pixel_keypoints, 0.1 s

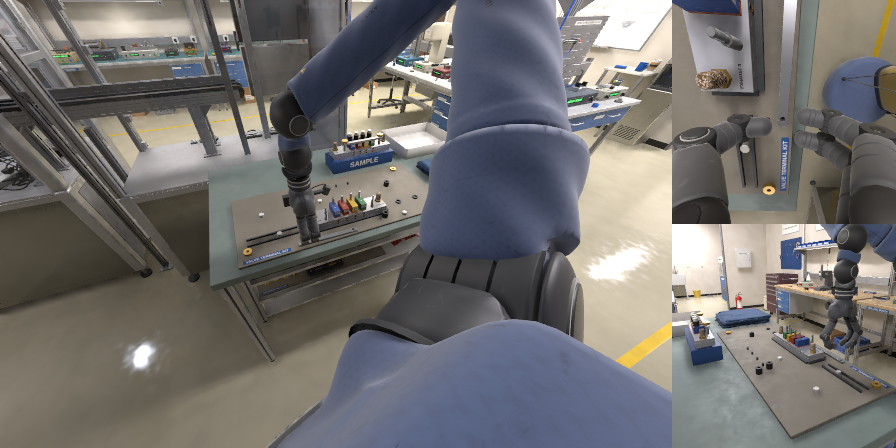R -95 26 724, 0 72 69, 34 65 -68, 27, tips 0 -26 158, 15 24 160, -15 24 160. Base. Head -48 44. Camera 586, 0 -72 -70

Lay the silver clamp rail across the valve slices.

R466477530468512526472528527t500500500i500500500m500500500 B500500500 E500500
